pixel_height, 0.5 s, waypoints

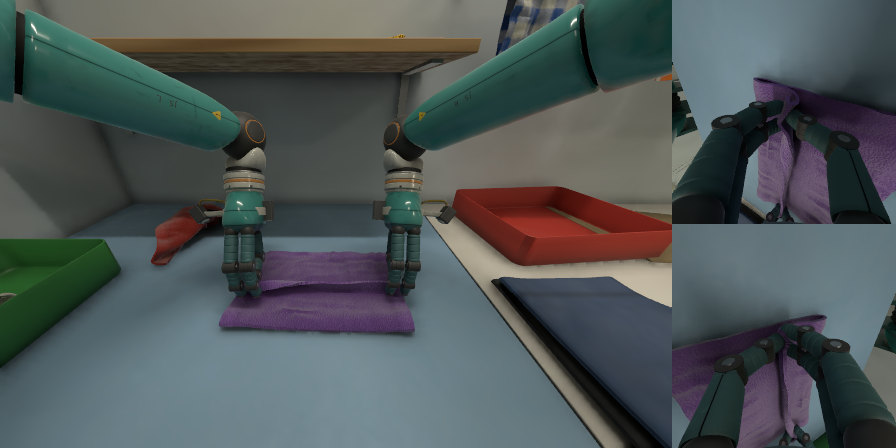R 99 260 273, -6 88 -47, 0 -47 -88, 0, tips 0 -8 146, 12 4 147, -12 5 148. L -136 256 265, 5 89 -46, -2 46 89, 1, tips 0 11 146, 12 -8 146, -12 -7 147. Base. Head 0 29. Camera 289, 0 48 88, 100 0 0

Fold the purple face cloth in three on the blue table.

R397283036502500501501t500511495i500493497m500489495 L246286040501500500499t500492498i500504499m500507497 B500500500 E500500
